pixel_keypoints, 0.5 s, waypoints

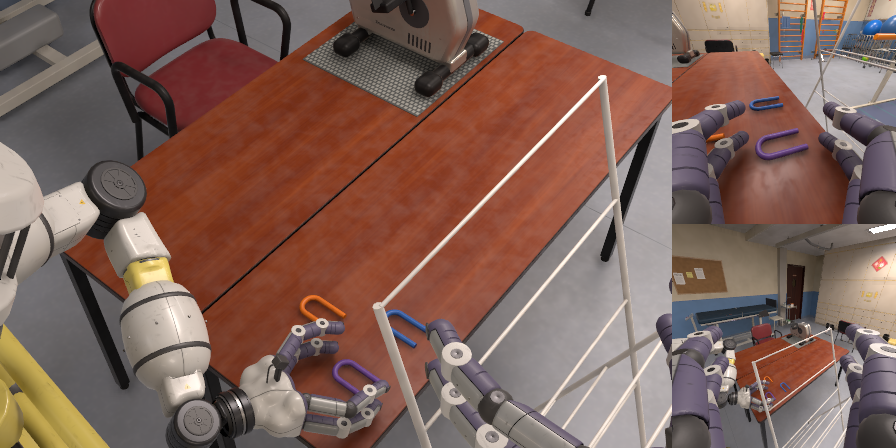R 213 105 754, -18 -67 72, 98 -17 9, 202, tips 29 -117 235, 29 116 235, -29 116 235, -29 -116 235. L 32 279 1566, 83 -22 51, 53 63 -58, 129, tips 29 78 235, 29 -77 235, -29 -77 235, -29 77 235. Camera 2126, -3 -67 -74

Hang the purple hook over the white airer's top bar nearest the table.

R781831500 L464749512536760513497681510t500500500i500500500m500500500r500500500
